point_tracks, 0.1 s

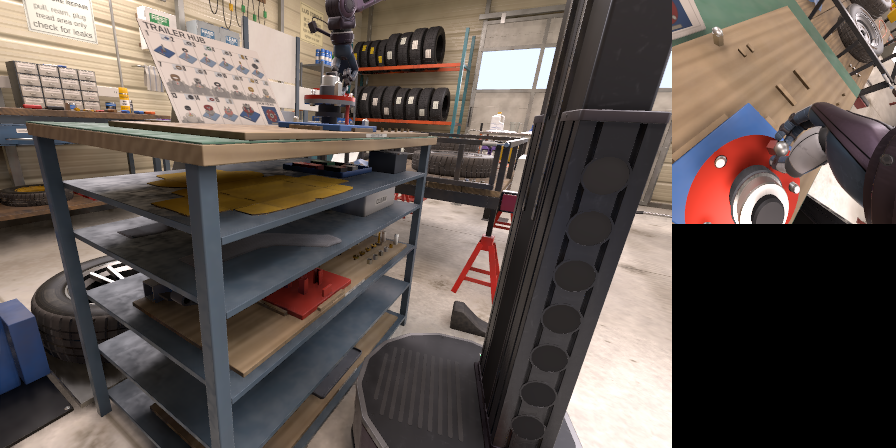R 1 -388 909, -22 98 -4, 39 12 91, 19, tips 11 23 104, 20 55 104, 5 54 104, -8 34 50, -18 33 45. Base. Camera 891, 5 -95 -30
0: (344.3, 48.7, 0.914)
1: (332.7, 85.0, 0.892)
2: (338.0, 91.9, 0.927)
3: (0.011, 0.023, 0.104)
4: (0.020, 0.055, 0.104)
5: (0.005, 0.054, 0.104)
6: (-0.008, 0.034, 0.050)
7: (-0.018, 0.033, 0.045)
base: (0.000, 0.000, 0.000)

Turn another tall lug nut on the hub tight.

0: (337.9, 48.8, 0.920)
1: (334.8, 84.3, 0.888)
2: (335.4, 92.4, 0.934)
3: (0.012, 0.021, 0.104)
4: (0.020, 0.059, 0.105)
5: (0.005, 0.059, 0.104)
7: (-0.018, 0.033, 0.046)
